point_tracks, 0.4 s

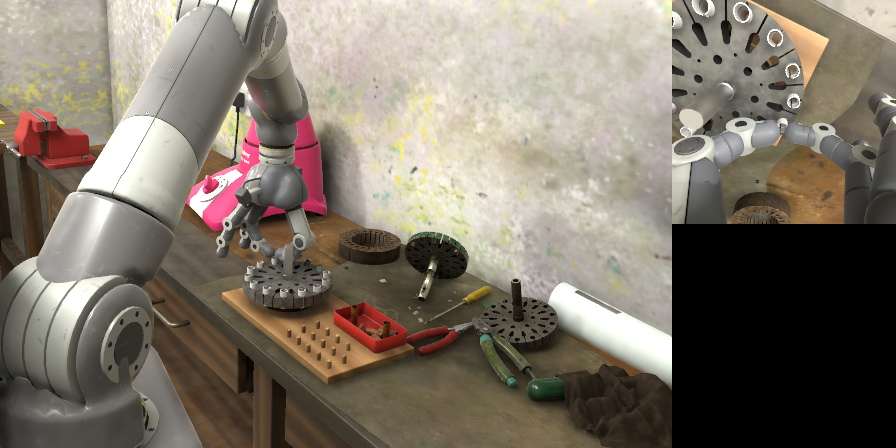R -108 58 1379, -5 93 35, -82 -24 52, 4, tips 0 -16 158, 30 96 175, 0 11 160, -30 95 176. Camera 611, 5 -93 -35
0: (275.0, 191.3, 1.337)
1: (278.9, 257.8, 1.373)
2: (268.2, 254.2, 1.386)
3: (0.000, -0.016, 0.158)
4: (0.030, 0.096, 0.175)
5: (0.000, 0.011, 0.160)
6: (-0.030, 0.095, 0.176)

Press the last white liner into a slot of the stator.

0: (274.7, 197.1, 1.340)
1: (277.7, 263.0, 1.377)
2: (268.9, 260.0, 1.388)
3: (0.000, -0.011, 0.155)
5: (0.000, 0.003, 0.156)
